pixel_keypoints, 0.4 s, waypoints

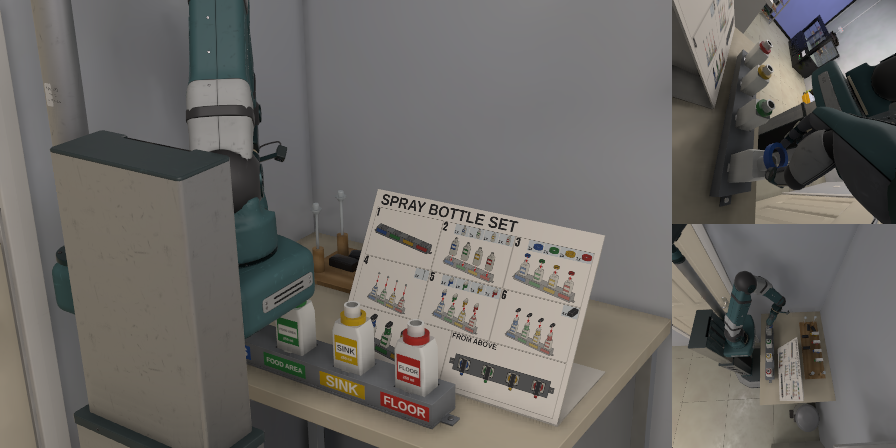R -156 41 1769, -17 94 31, 30 35 -89, 22, tips 15 23 125, 15 74 125, 7 45 63. Base. Camera 889, -4 -93 -38

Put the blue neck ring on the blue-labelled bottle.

R412447495400541490404549498t500506499i501494500m500500500 B500500500
